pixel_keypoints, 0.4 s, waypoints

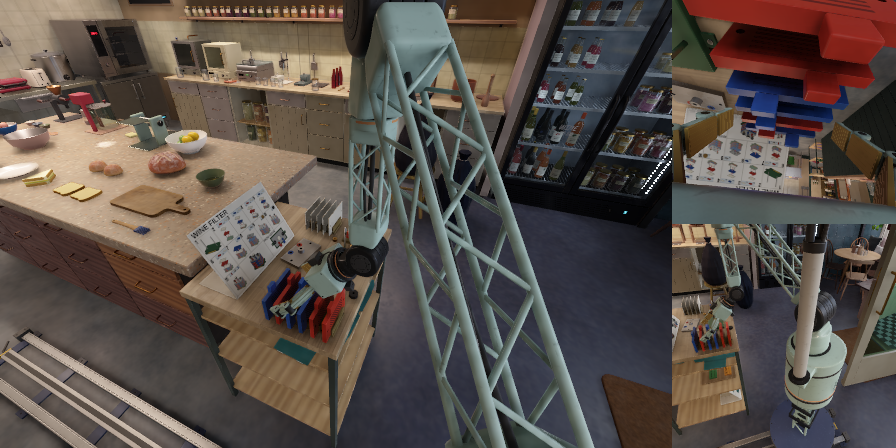R -145 206 910, -65 40 64, -39 55 -74, 176. Base. Head -16 37. Camera 1666, 0 -80 -60

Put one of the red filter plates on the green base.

R476580500466570488440625515 B500500500 E501500
